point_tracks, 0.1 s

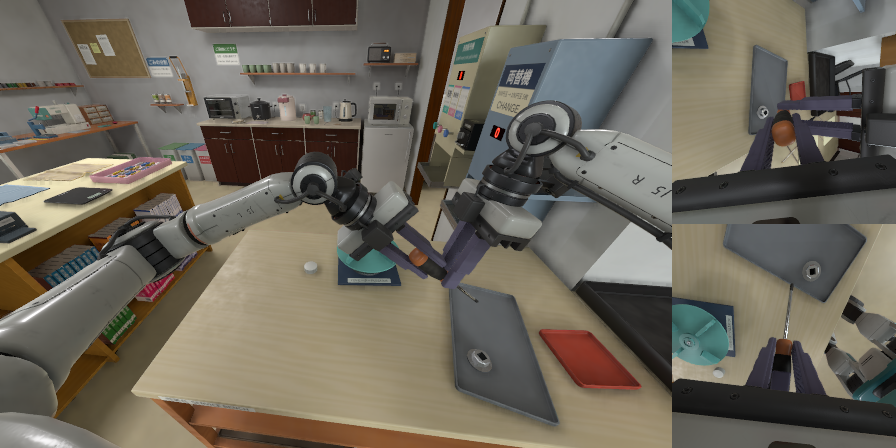R 208 94 420, -19 81 55, -2 56 -83, 26. L 169 74 407, 77 54 34, 64 -63 -44, 28. Base. Camera 532, 0 -83 -56
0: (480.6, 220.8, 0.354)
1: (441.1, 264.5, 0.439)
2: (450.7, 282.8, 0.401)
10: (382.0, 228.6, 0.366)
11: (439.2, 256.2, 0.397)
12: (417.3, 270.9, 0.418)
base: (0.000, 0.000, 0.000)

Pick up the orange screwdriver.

0: (481.6, 221.2, 0.353)
1: (444.3, 269.7, 0.428)
2: (448.5, 277.7, 0.411)
10: (383.2, 229.0, 0.365)
11: (438.1, 258.1, 0.398)
12: (420.6, 269.8, 0.415)
base: (0.000, 0.000, -0.087)
